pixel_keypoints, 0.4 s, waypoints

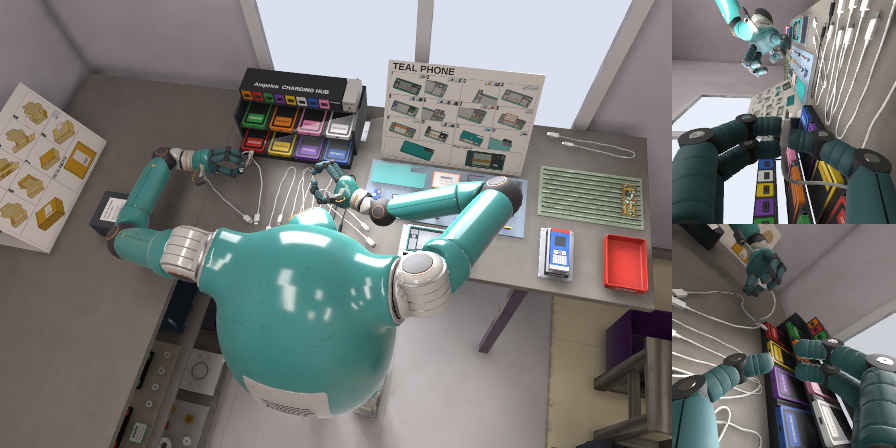R -63 -133 1441, -79 -44 43, 22 -85 -48, 18, tips 0 -18 130, 12 17 131, -12 17 131. L -263 -172 1504, 100 7 -3, -1 47 88, 1, tips 0 10 128, 12 -8 130, -12 -7 130. Base. Camera 1348, -9 -47 -88

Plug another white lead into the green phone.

R472443537438421531443401529t500499500i500500500m500500500 L370410503410412493409409498t500489493i500510494m500510494
